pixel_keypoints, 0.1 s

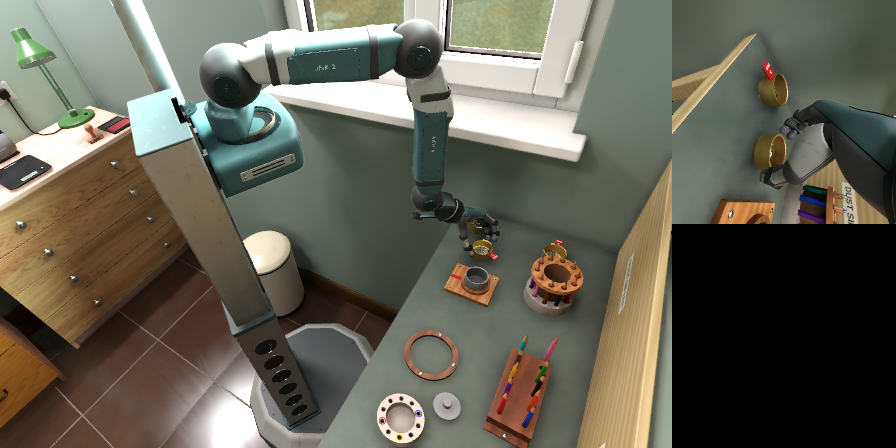R 395 55 1048, 43 87 25, 79 -50 36, 63, tips 15 7 124, 21 85 125, 4 86 126. Base. Camera 850, -13 -71 -69

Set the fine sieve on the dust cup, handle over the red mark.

R628476506634543507652522504t500505500i500495500m500495500 B500500500
